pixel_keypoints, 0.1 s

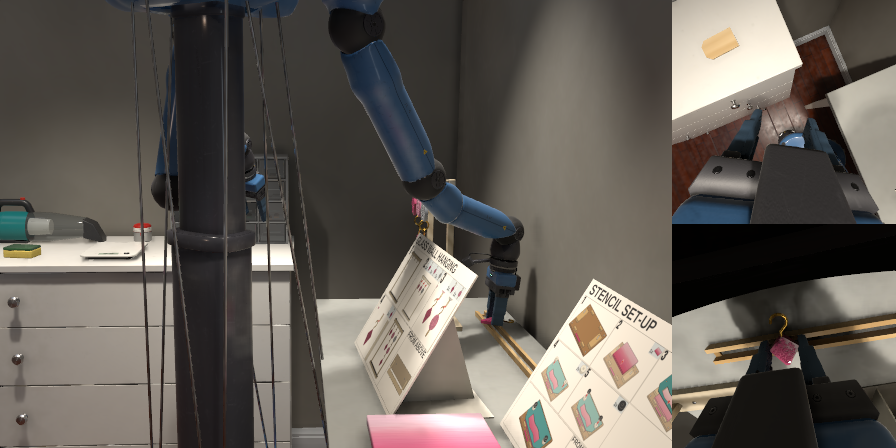R 399 236 1791, -12 98 16, 6 17 -98, 39. L -228 -30 1991, 14 80 58, 87 18 -47, 61. Base. Camera 554, 1 -99 -16

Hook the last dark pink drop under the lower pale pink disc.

R664566500653631498659640502 L409429500 B500500500
